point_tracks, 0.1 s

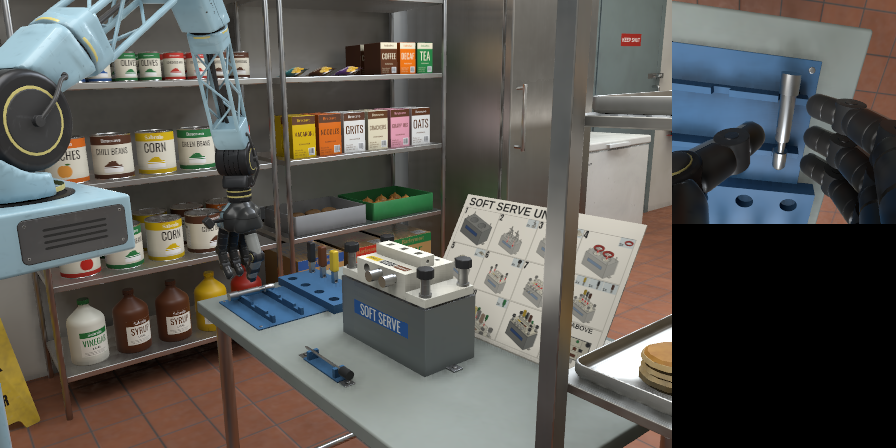R -227 114 1472, 4 97 24, -62 -16 76, 34, tips 0 -29 176, 30 27 178, 0 28 178, -30 27 178. Base. Camera 527, -3 -97 -23
0: (240.4, 222.0, 1.444)
1: (249.5, 271.2, 1.452)
2: (238.6, 266.4, 1.493)
3: (0.000, -0.029, 0.176)
4: (0.030, 0.027, 0.178)
5: (0.000, 0.028, 0.178)
6: (-0.030, 0.027, 0.178)
base: (0.000, 0.000, 0.000)

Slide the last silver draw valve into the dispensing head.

0: (240.6, 225.3, 1.446)
1: (249.8, 274.3, 1.454)
2: (238.8, 269.5, 1.495)
6: (-0.030, 0.026, 0.177)
